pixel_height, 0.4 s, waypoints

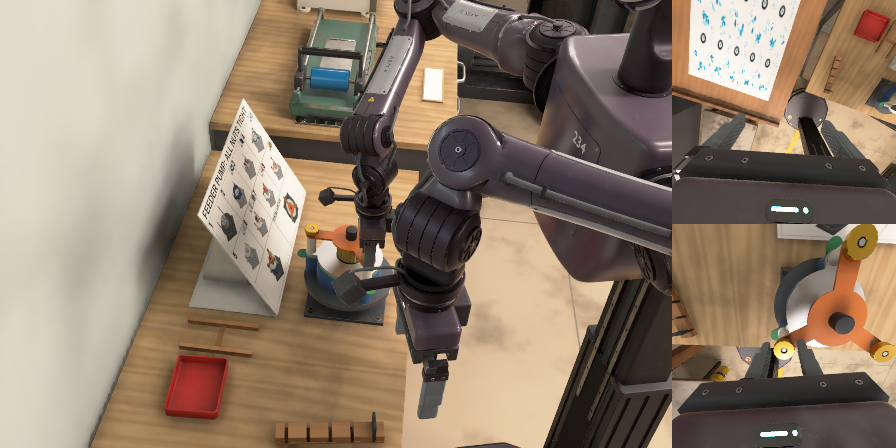R 103 1060 1109, 0 100 -1, -1 1 100, 38. L 117 704 560, 0 100 0, -14 0 99, 110. Base. Camera 1245, 2 66 75, 100 -4 0

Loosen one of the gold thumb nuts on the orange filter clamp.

R368256184501600499500 L415364541 B500500500
